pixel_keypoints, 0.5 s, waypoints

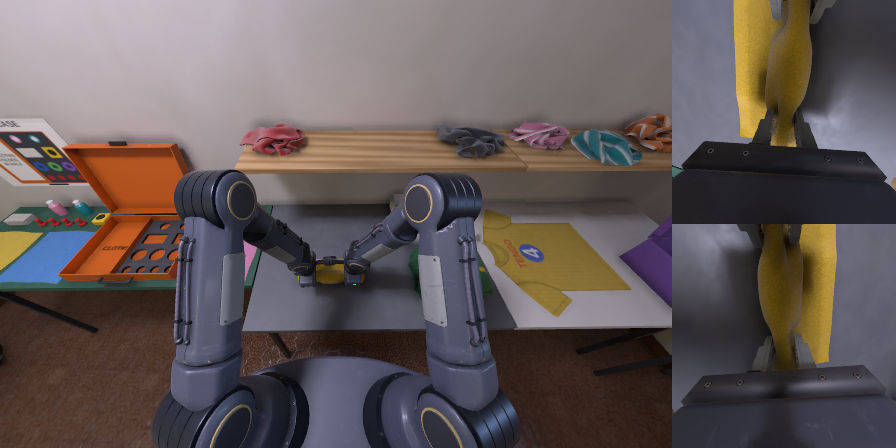R 42 191 829, -12 47 88, -4 -88 47, 28. L -84 193 826, 9 46 89, 4 89 -46, 28. Base. Head 0 48. Camera 775, 0 -67 -74

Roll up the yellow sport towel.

R515550521511581501510568502 L470551523476583503476569504 B500500500 E501500
